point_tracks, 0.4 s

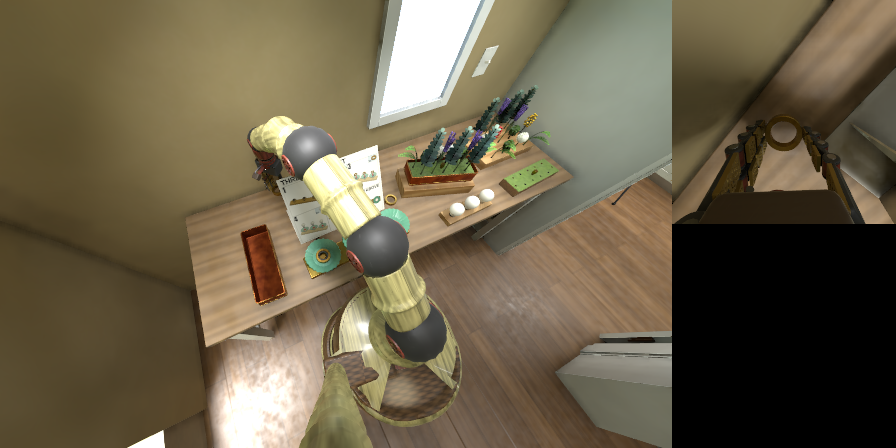R -268 -167 1027, -1 46 89, 92 35 -17, 55. Base. Camera 900, 1 -47 -88
0: (270.0, 168.8, 0.920)
1: (269.3, 183.9, 1.033)
2: (283.6, 189.2, 1.020)
base: (0.000, 0.000, 0.000)

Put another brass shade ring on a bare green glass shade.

0: (265.4, 150.9, 0.825)
1: (266.0, 170.0, 0.937)
2: (280.2, 175.0, 0.925)
